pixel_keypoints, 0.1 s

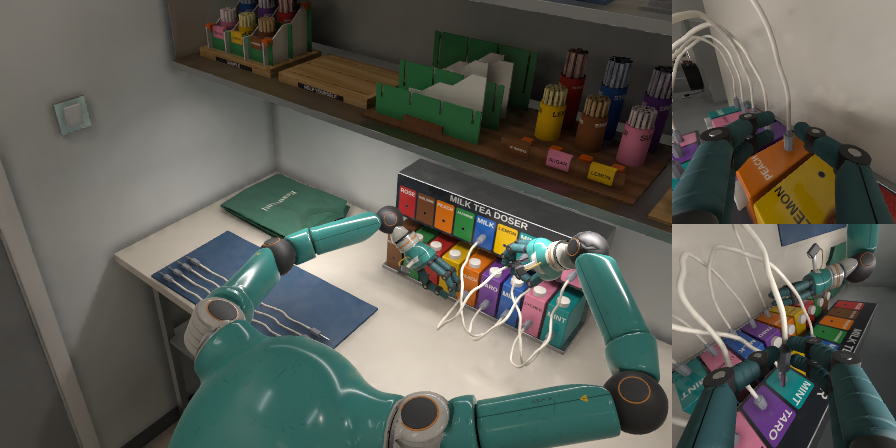R 393 92 1336, -32 18 93, -40 -91 4, 8, tips 0 -13 144, 12 11 146, -12 13 147. L 284 170 1522, 64 77 -2, -43 38 82, 21, tips 0 19 145, 12 -18 147, -12 -18 146. Base. Camera 1060, 0 -83 -55

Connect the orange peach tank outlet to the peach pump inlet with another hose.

R710550500676567500673554500t500510496i500493497m500489496 L575545485603603483610597487t500499500i500500499m500500501 B500500500
